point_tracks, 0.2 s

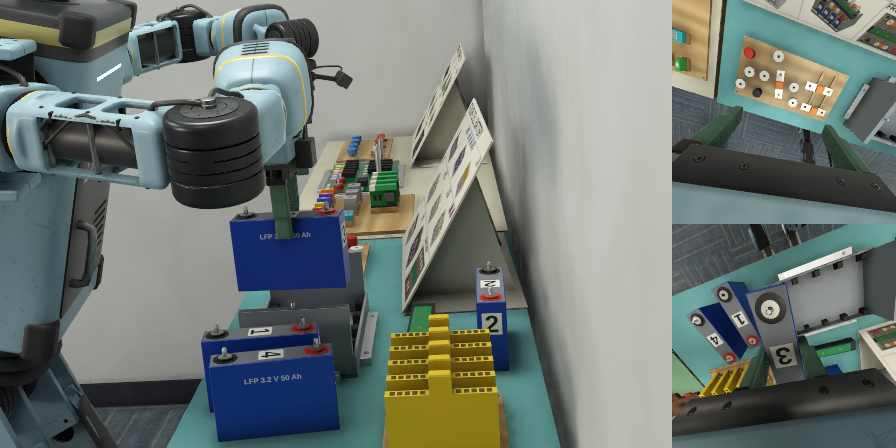R -63 1 1396, 10 96 26, 18 -27 95, 39. L -58 -111 1841, 8 96 27, 1 27 -96, 110. Base. Camera 572, -9 -96 -26
0: (277.0, 134.3, 1.365)
1: (282.2, 229.7, 1.368)
2: (292.2, 217.6, 1.424)
10: (295.6, 91.2, 1.809)
11: (301.3, 167.6, 1.779)
12: (302.6, 152.1, 1.904)
base: (0.000, 0.000, 0.000)

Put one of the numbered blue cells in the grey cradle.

0: (282.9, 142.8, 1.414)
1: (289.7, 233.7, 1.421)
2: (295.8, 224.0, 1.468)
10: (295.2, 91.0, 1.809)
11: (301.0, 167.3, 1.779)
12: (302.3, 151.9, 1.904)
